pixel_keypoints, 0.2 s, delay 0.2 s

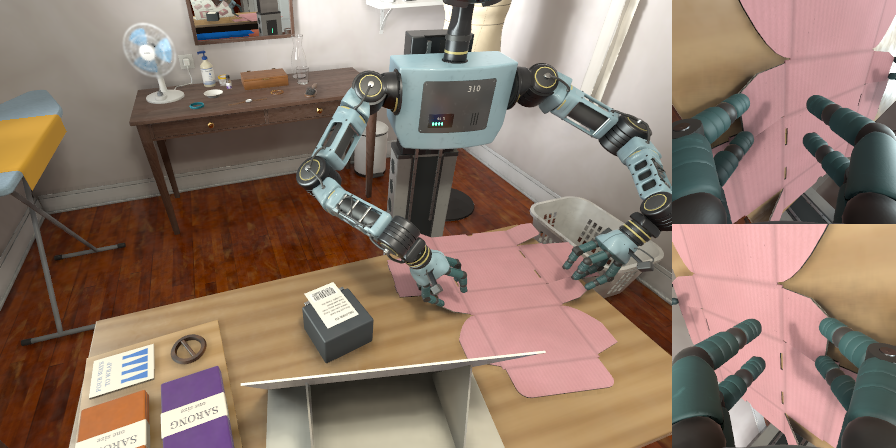R 270 152 934, 63 57 52, -76 57 31, 45, tips 19 -25 132, 19 36 132, -19 36 132, -19 -25 131. L 592 122 963, -61 68 40, -78 -44 -45, 45, tips 18 26 131, 19 -35 133, -19 -35 133, -19 25 131. Base. Camera 1520, -2 -80 -60

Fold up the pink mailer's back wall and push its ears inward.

R599539482635568487618586482i500482498m500482498r500500500 L778512478727554483737566476t500500500i500517498m500517498r500501500 B500500500
